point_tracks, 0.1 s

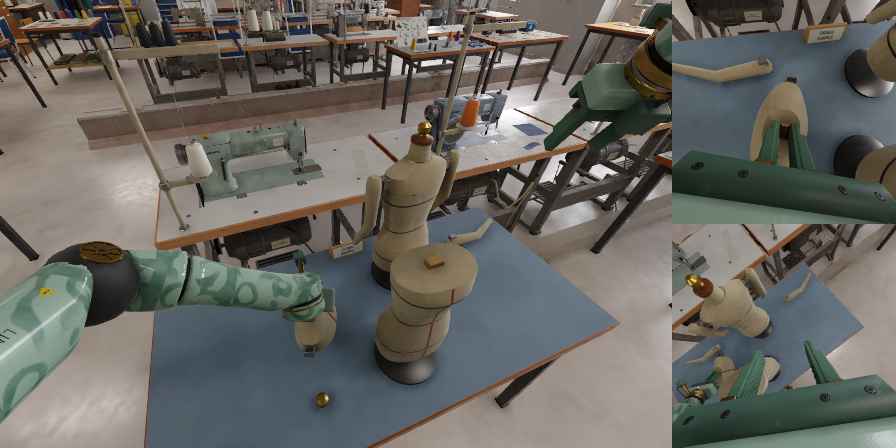R 360 -124 446, 4 33 94, 100 4 -5, 56. L -56 189 719, 3 30 95, 100 3 -4, 14. Base. Head -2 41. Camera 768, 0 -75 -66
0: (651.5, 77.3, 0.333)
1: (548.1, 140.2, 0.448)
2: (600.5, 141.5, 0.444)
10: (305.8, 297.9, 0.605)
11: (318.6, 301.2, 0.718)
12: (304.8, 300.6, 0.720)
base: (0.000, 0.000, 0.000)
head: (-0.030, 0.720)

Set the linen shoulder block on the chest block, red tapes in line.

0: (651.8, 77.3, 0.333)
1: (548.3, 140.2, 0.448)
2: (600.6, 141.5, 0.444)
10: (306.1, 297.5, 0.603)
11: (316.2, 300.7, 0.717)
12: (308.0, 300.3, 0.717)
